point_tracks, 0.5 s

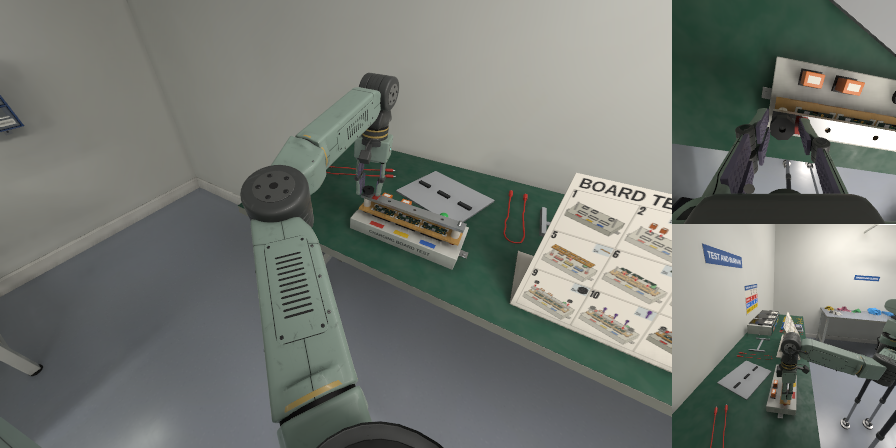R 93 -102 740, 1 75 66, 93 25 -28, 38. Base. Head 23 41. Camera 535, 0 -75 -66
0: (372.4, 145.6, 0.661)
1: (358.7, 184.1, 0.749)
2: (378.8, 188.4, 0.732)
base: (0.000, 0.000, 0.000)
head: (0.400, 0.720)

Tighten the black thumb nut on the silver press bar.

0: (372.5, 145.5, 0.661)
1: (358.0, 186.4, 0.740)
2: (378.8, 186.1, 0.741)
